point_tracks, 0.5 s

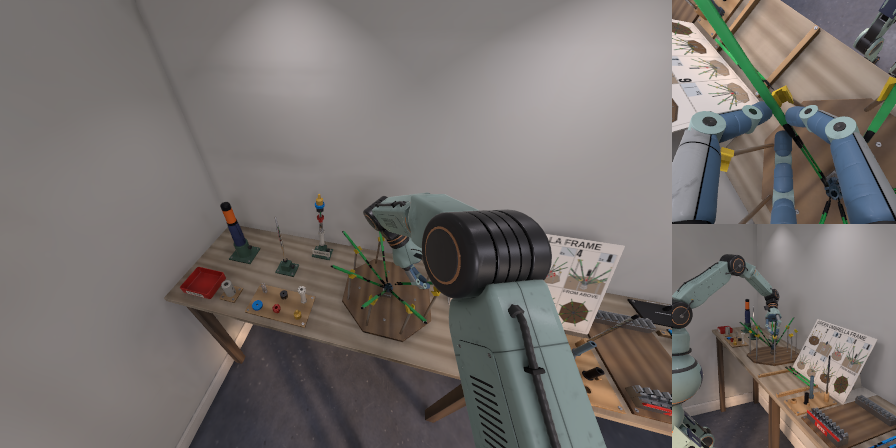R 269 170 662, 58 79 20, -79 49 36, 19, tips 0 -21 147, 9 5 147, -18 10 146. Base. Camera 740, 0 -75 -67
0: (404.9, 249.4, 0.638)
1: (432.1, 277.8, 0.655)
2: (419.9, 283.1, 0.669)
3: (0.000, -0.021, 0.147)
4: (0.009, 0.005, 0.147)
5: (-0.018, 0.010, 0.146)
base: (0.000, 0.000, 0.000)

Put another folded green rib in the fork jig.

0: (401.7, 252.5, 0.649)
1: (426.4, 281.4, 0.668)
2: (419.0, 284.5, 0.677)
3: (0.000, -0.020, 0.146)
4: (0.005, 0.003, 0.144)
5: (-0.016, 0.011, 0.146)
